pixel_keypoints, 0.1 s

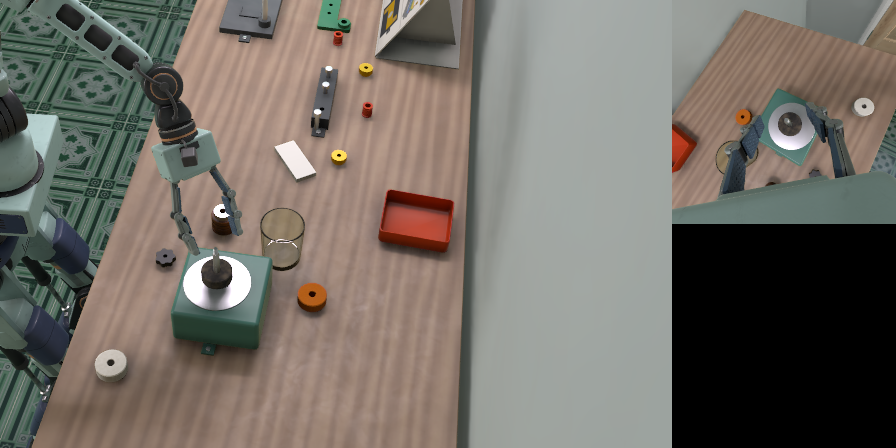R -218 18 1629, 26 90 35, -82 40 -41, 75. Base. Camera 2388, 7 -64 -76

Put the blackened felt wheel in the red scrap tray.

R357438514400514514355546514 B500500500
